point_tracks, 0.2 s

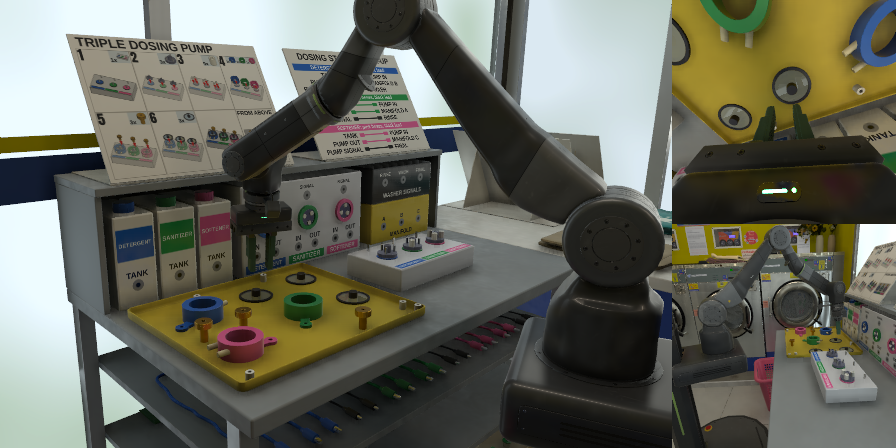R -151 79 1139, -6 94 34, -90 9 -42, 25. Base. Camera 418, 1 -97 -24
0: (260.4, 205.5, 1.098)
1: (270.1, 261.2, 1.149)
2: (248.6, 263.9, 1.130)
base: (0.000, 0.000, 0.000)

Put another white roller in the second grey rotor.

0: (234.3, 212.2, 1.076)
1: (243.4, 268.0, 1.129)
2: (221.7, 271.5, 1.107)
